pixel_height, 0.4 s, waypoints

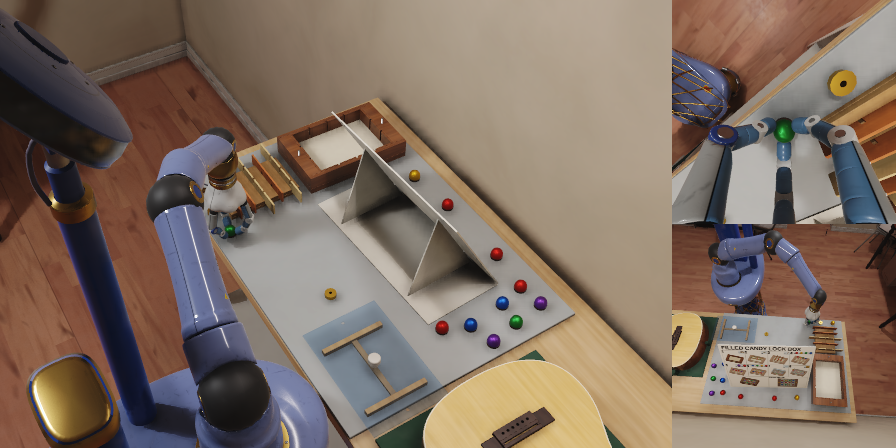R -241 1408 1288, 1 100 -1, 61 0 79, 21, tips 0 -19 146, 16 9 146, -16 9 146. Base. Camera 1441, 0 73 68, 100 0 0

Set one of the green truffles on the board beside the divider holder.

R229228030501500500486t500508496i490494495m510495495 B500500500
